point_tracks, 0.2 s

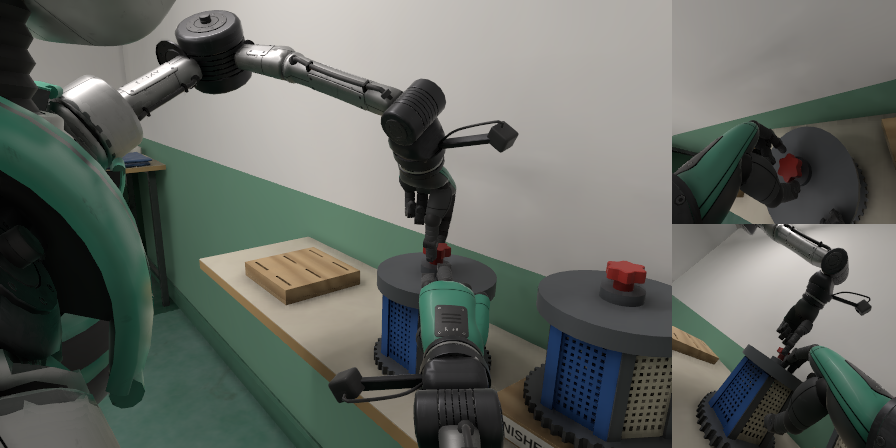R 128 124 627, 16 30 94, 8 -95 29, 70, tips 15 4 125, 24 89 125, 7 89 125, -10 40 66, -21 39 59. L 146 31 710, 0 96 27, -40 25 -88, 29, tips 15 -16 124, 15 -77 125, 6 -43 74, -10 -40 66, -22 -39 59. Base. Camera 413, -1 -96 -28
0: (437.9, 306.2, 0.514)
1: (433.1, 355.2, 0.614)
2: (434.8, 284.6, 0.640)
3: (0.015, 0.004, 0.125)
4: (0.024, 0.089, 0.125)
5: (0.007, 0.089, 0.125)
6: (-0.010, 0.040, 0.066)
7: (-0.021, 0.039, 0.059)
10: (440.0, 162.6, 0.677)
11: (431.5, 249.4, 0.688)
12: (438.7, 239.6, 0.731)
13: (0.015, -0.016, 0.124)
14: (0.015, -0.077, 0.125)
15: (0.006, -0.043, 0.074)
16: (-0.010, -0.040, 0.066)
17: (-0.022, -0.039, 0.059)
base: (0.000, 0.000, 0.000)

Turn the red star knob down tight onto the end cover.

0: (438.7, 312.0, 0.518)
1: (433.8, 356.5, 0.618)
2: (435.4, 297.7, 0.642)
4: (0.023, 0.075, 0.125)
5: (0.006, 0.081, 0.125)
10: (441.8, 161.8, 0.675)
11: (441.5, 249.2, 0.686)
12: (430.8, 238.3, 0.733)
13: (0.015, -0.017, 0.124)
17: (-0.021, -0.039, 0.059)
